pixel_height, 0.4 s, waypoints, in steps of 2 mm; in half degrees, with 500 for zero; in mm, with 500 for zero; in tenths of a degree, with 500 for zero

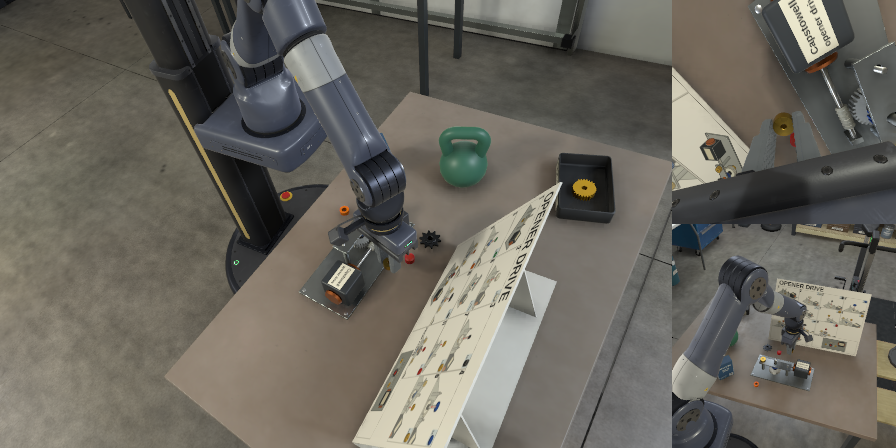R -24 742 493, 0 100 -1, -66 1 75, 22. Base. Camera 1541, -13 77 62, 99 17 0

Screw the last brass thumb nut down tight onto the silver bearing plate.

R366242417501467500478 B500500500
